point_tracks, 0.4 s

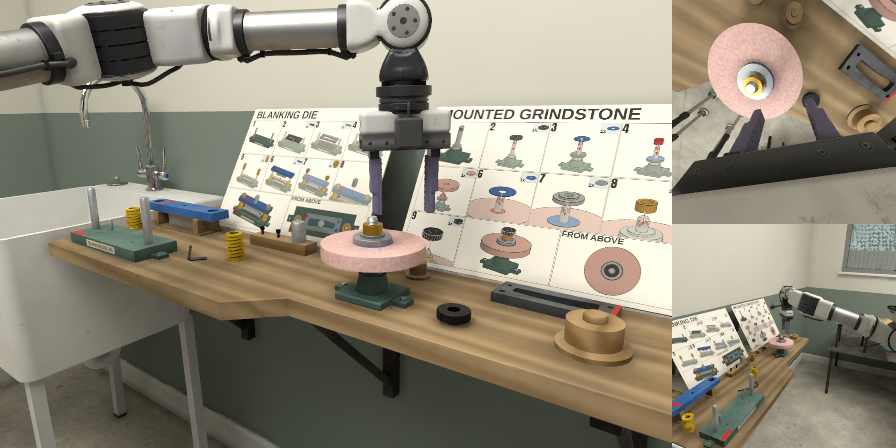R 89 -27 666, 3 97 23, 100 -4 4, 58. Base. Camera 277, -2 -97 -23
0: (402.6, 110.4, 0.639)
1: (373.0, 204.1, 0.665)
2: (431.7, 201.9, 0.668)
base: (0.000, 0.000, 0.000)

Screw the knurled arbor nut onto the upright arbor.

0: (447.5, 152.3, 0.608)
1: (418.1, 251.4, 0.624)
2: (472.7, 244.0, 0.647)
